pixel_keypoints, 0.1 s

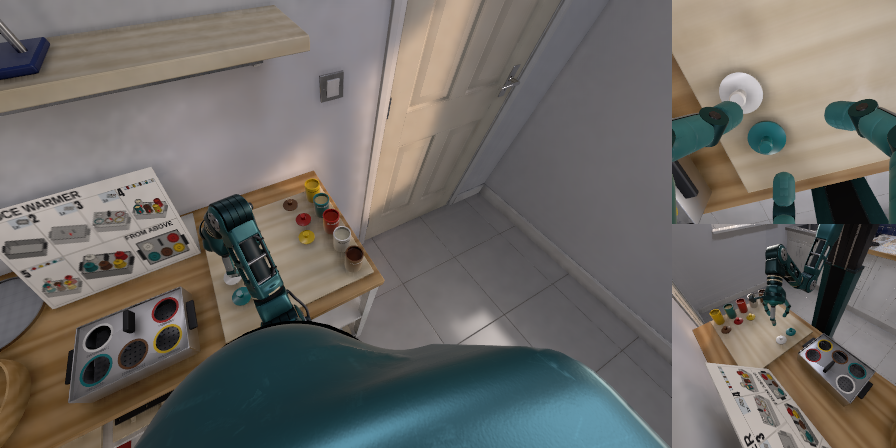R -266 88 682, 0 55 83, 93 30 -20, 68, tips 0 -42 153, 36 21 152, -36 21 152. Base. Camera 1606, 0 -58 -82

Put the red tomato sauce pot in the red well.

R408496532407523529436540524t500500500i500500500m500500500 B500500500
